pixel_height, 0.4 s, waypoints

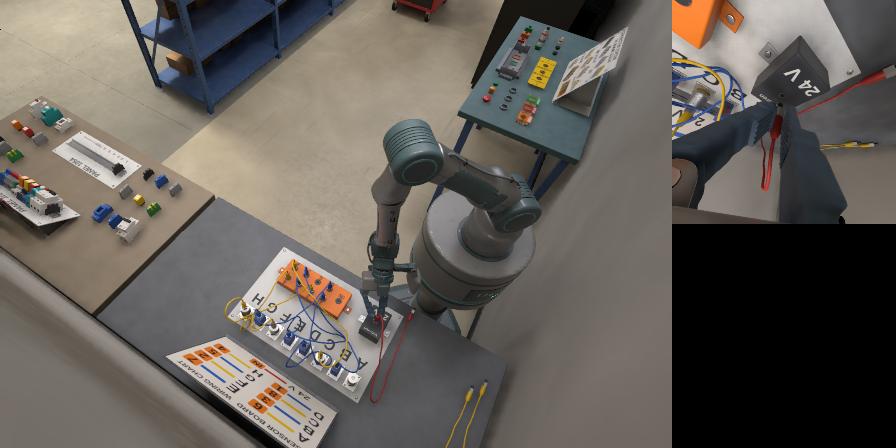R 196 1153 419, 1 84 -55, 100 -3 -2, 11. Base. Camera 1254, 4 84 55, 100 -5 0

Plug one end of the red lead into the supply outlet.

R377315091500500501489 B500500500
